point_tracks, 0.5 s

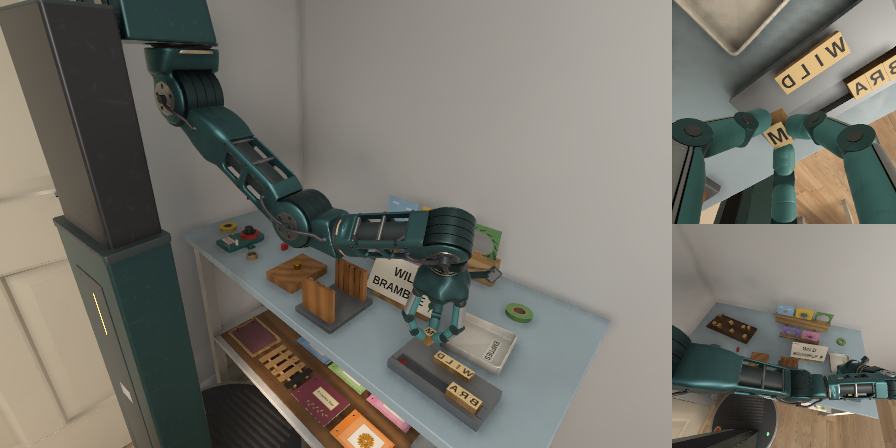R 176 197 646, -3 90 43, -39 39 -84, 18, tips 0 -21 152, 9 5 152, -18 10 152. Camera 538, 2 -91 -42
0: (442.0, 275.6, 0.595)
1: (433.1, 324.2, 0.662)
2: (429.9, 337.4, 0.630)
3: (0.000, -0.021, 0.152)
4: (0.009, 0.005, 0.152)
5: (-0.018, 0.010, 0.152)

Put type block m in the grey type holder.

0: (439.2, 303.1, 0.574)
1: (430.2, 353.4, 0.634)
2: (429.5, 362.8, 0.615)
3: (0.000, -0.018, 0.151)
4: (0.007, 0.004, 0.151)
5: (-0.014, 0.008, 0.151)
